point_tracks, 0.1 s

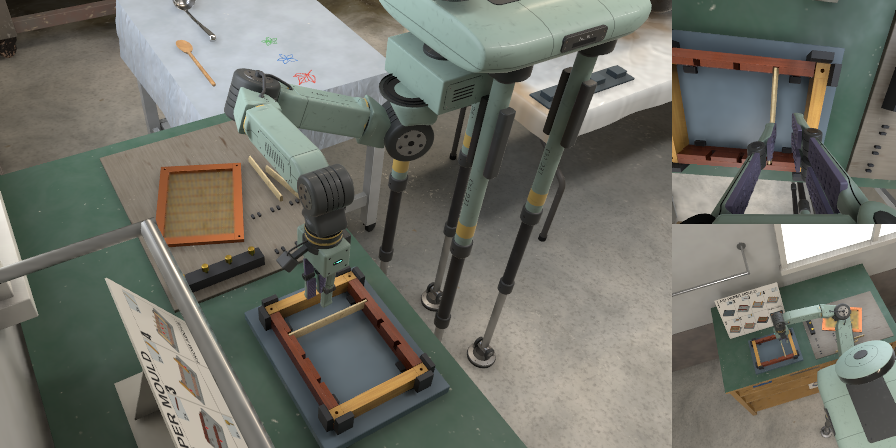R -27 123 1132, -4 71 70, -58 -59 56, 19. Base. Camera 990, 4 -71 -70
0: (322.2, 245.6, 1.048)
1: (326.5, 298.5, 1.121)
2: (314.2, 284.3, 1.143)
base: (0.000, 0.000, 0.000)

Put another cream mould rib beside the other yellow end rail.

0: (316.7, 221.5, 1.083)
1: (323.1, 273.1, 1.158)
2: (307.5, 262.2, 1.175)
